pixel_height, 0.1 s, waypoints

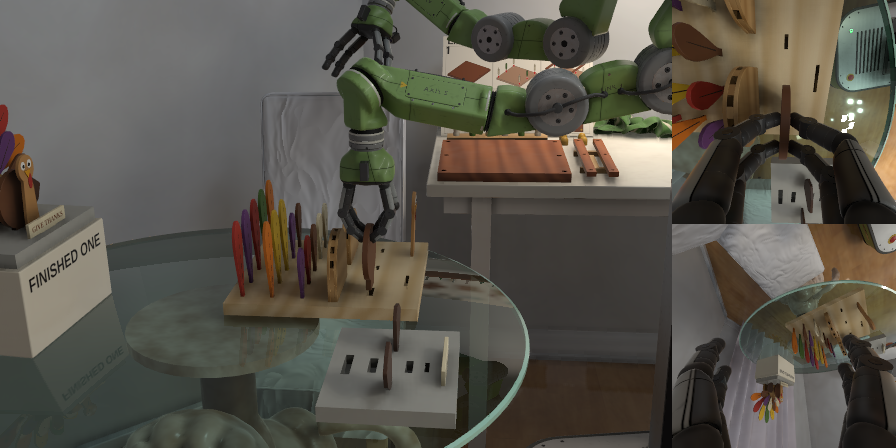R 33 321 1990, -38 83 -41, 73 0 -68, 126, tips 18 -74 147, 18 74 147, -18 74 147, -18 -74 147. L 39 514 1467, 0 100 0, 99 0 -15, 4, tips 18 11 146, 18 -10 146, -18 -11 146, -18 10 147. Base. Camera 651, -1 32 95, 100 3 0

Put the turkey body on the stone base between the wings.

R355070331500501500500i500500500m500500500r500500500 L371209186501500501496t500488494i500518491m500520490r500480490 B500500500
